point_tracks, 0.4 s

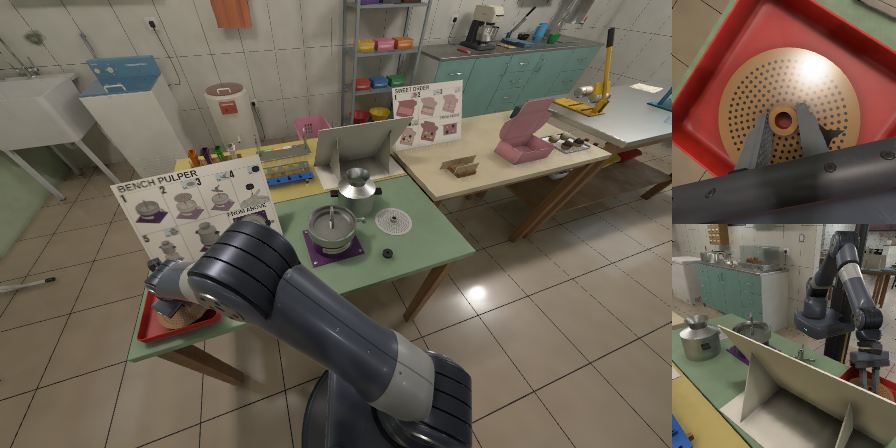R -447 224 658, -41 47 78, 36 -70 61, 27. Camera 674, 0 -66 -75
0: (176.7, 289.8, 0.565)
1: (175.8, 307.0, 0.644)
2: (188.4, 292.3, 0.673)

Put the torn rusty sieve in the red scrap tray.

0: (178.6, 291.4, 0.572)
1: (179.2, 306.2, 0.655)
2: (188.3, 295.5, 0.676)
